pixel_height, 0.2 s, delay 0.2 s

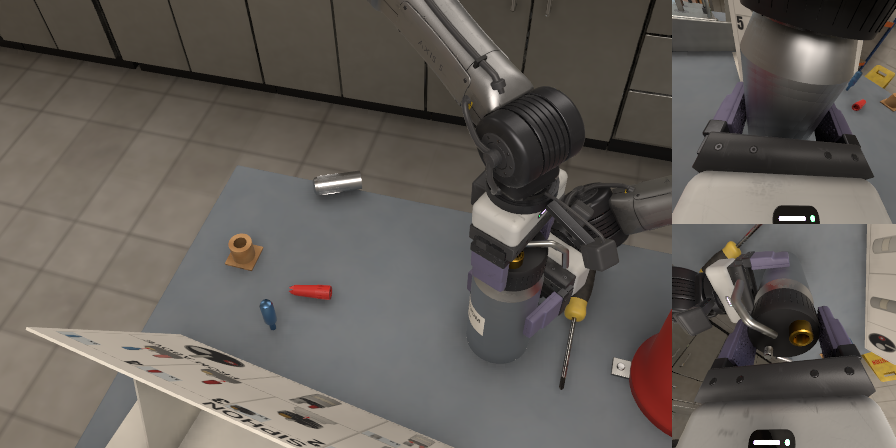R 135 647 465, 1 100 0, -67 0 -74, 74. L 137 752 466, -75 1 -66, -66 0 75, 78. Camera 843, -7 78 62, 100 9 0

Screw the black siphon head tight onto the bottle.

R511249195501503499514 L503299091500497500488
